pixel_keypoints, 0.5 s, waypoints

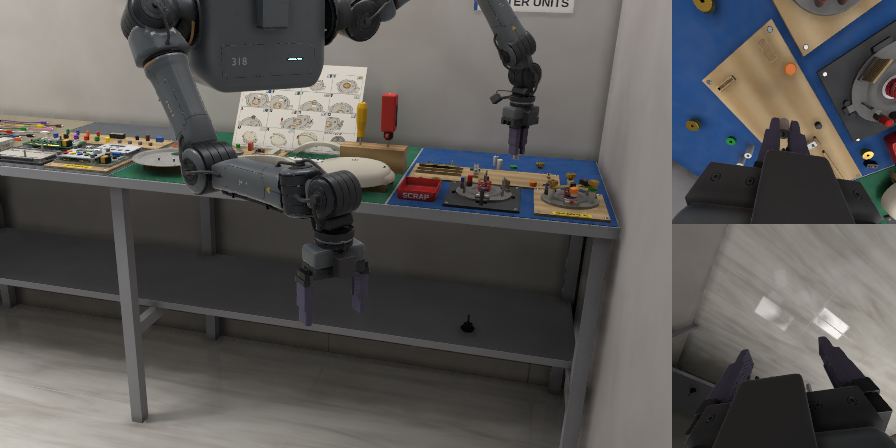R -6 148 1177, -2 94 34, -86 15 -48, 94. L 507 -208 1921, -2 94 34, -87 15 -48, 15. Base. Camera 531, 2 -94 -34

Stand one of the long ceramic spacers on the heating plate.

R497530500 L644337429636405431644403429 B500500500
